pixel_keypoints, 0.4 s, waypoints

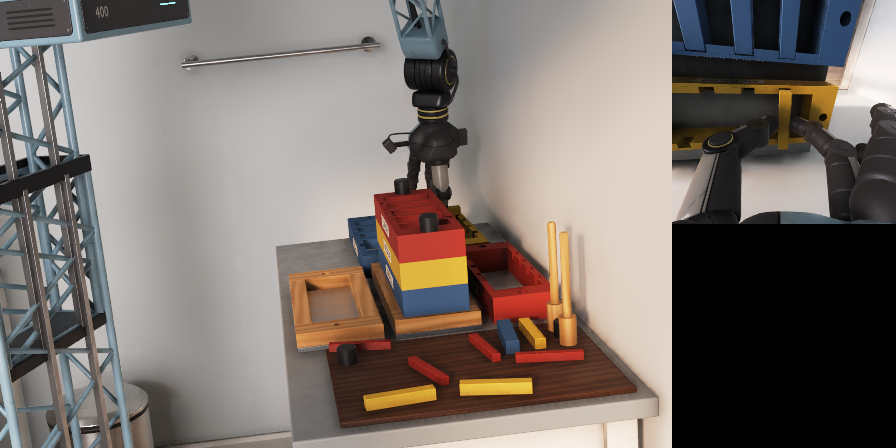R 203 -39 2062, 8 92 38, -11 -37 92, 13, tips 0 -19 175, 30 115 165, 0 17 178, -30 115 165. Base. Camera 537, -9 -97 -24

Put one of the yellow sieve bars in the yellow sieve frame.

R596387502600475504599470498t500502499i500500500m500497499r500500500 B500500500
